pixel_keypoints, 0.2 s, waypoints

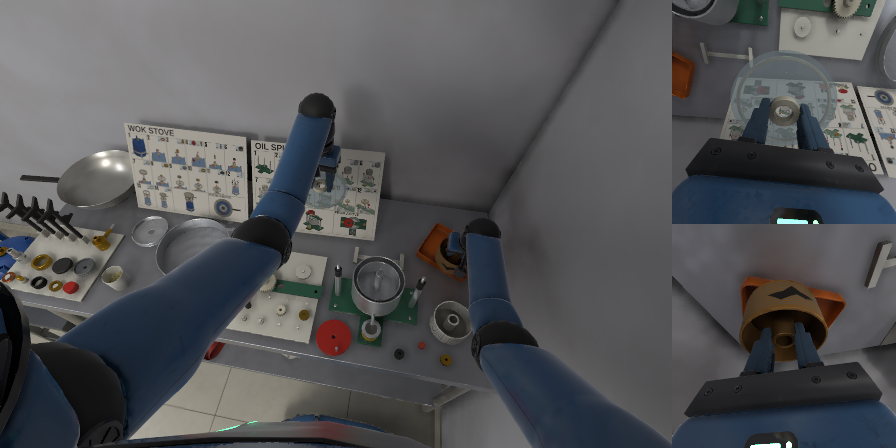R 364 85 995, 8 28 96, -97 -20 14, 30. L -40 -107 878, 0 59 81, -96 -22 16, 39. Base. Camera 951, 0 -58 -81

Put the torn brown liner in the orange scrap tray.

R631527499623541501616540497 L482387499481438496488440502 B509500500
